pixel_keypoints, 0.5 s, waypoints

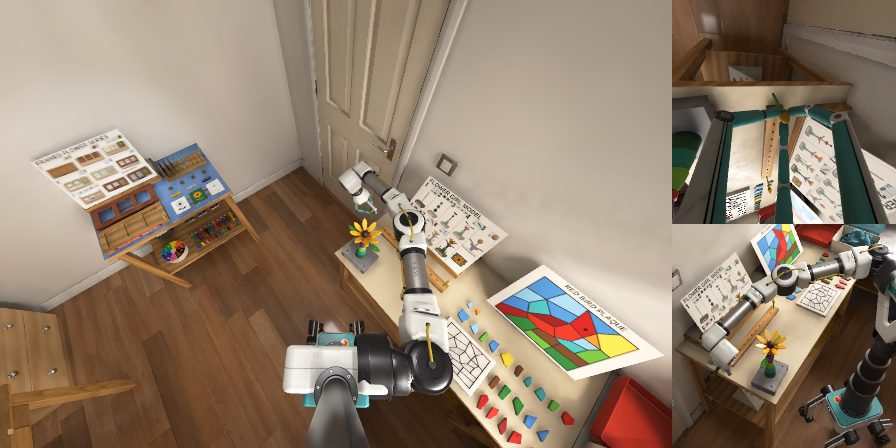R 190 -70 1203, 45 41 79, 86 -45 -26, 12, tips 0 -12 199, 11 6 199, -12 7 199. Base. Camera 1154, 0 -49 -87

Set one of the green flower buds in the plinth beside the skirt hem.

R494480441503496446506494450t500510497i485491494m515491494 B500500500
